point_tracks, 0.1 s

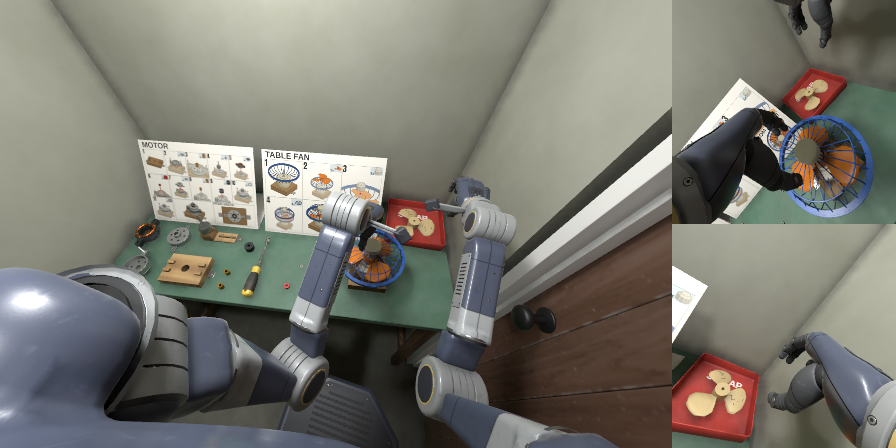R 326 -64 678, 9 20 98, 30 -94 16, 55, tips 15 12 124, 24 82 126, 7 82 125, -10 40 66, -21 39 59. L 88 28 643, 2 59 81, -46 72 -52, 71, tips 15 -4 124, 24 -90 126, 6 -91 125, -10 -40 61, -22 -40 55. Base. Camera 741, 0 -63 -78
0: (470.6, 185.3, 0.560)
1: (448.0, 212.7, 0.672)
2: (454.0, 187.9, 0.684)
3: (0.015, 0.012, 0.124)
4: (0.024, 0.082, 0.126)
5: (0.007, 0.082, 0.125)
6: (-0.010, 0.040, 0.066)
7: (-0.021, 0.039, 0.059)
10: (372.8, 204.0, 0.546)
11: (361.0, 246.7, 0.619)
12: (374.5, 221.2, 0.666)
13: (0.015, -0.004, 0.124)
14: (0.024, -0.090, 0.126)
15: (0.006, -0.091, 0.125)
16: (-0.010, -0.040, 0.061)
17: (-0.022, -0.040, 0.055)
base: (0.000, 0.000, 0.000)

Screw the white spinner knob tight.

0: (470.5, 185.3, 0.560)
1: (447.9, 212.7, 0.671)
2: (453.9, 187.9, 0.683)
3: (0.014, 0.011, 0.125)
4: (0.024, 0.082, 0.125)
6: (-0.010, 0.041, 0.066)
10: (354.0, 198.1, 0.529)
11: (347.0, 239.8, 0.612)
12: (359.5, 211.6, 0.653)
13: (0.015, -0.003, 0.124)
15: (0.006, -0.090, 0.126)
16: (-0.010, -0.040, 0.063)
17: (-0.021, -0.039, 0.059)
